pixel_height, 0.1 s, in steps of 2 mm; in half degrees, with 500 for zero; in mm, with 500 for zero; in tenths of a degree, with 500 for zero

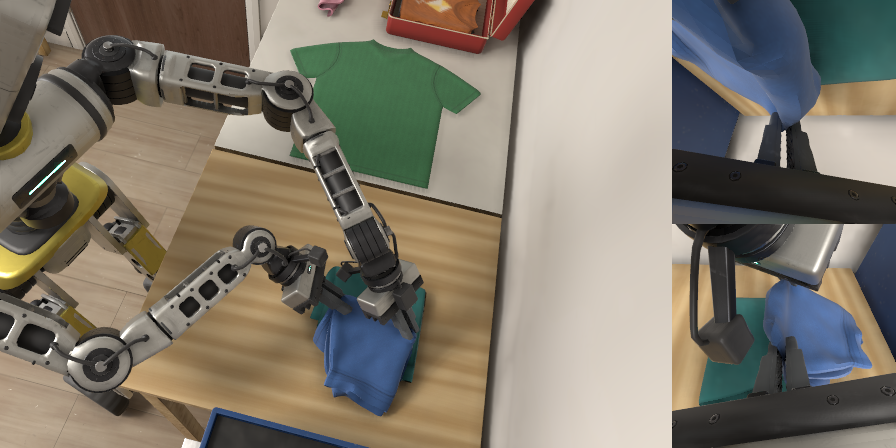R 88 931 366, 78 57 -27, -15 -25 -96, 6. L 205 933 323, 46 78 -44, 68 2 74, 8. Base. Camera 1836, 7 86 50, 100 -8 0

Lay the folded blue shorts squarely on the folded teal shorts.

R342301450497496501498 L408325449499500501499 B500500500
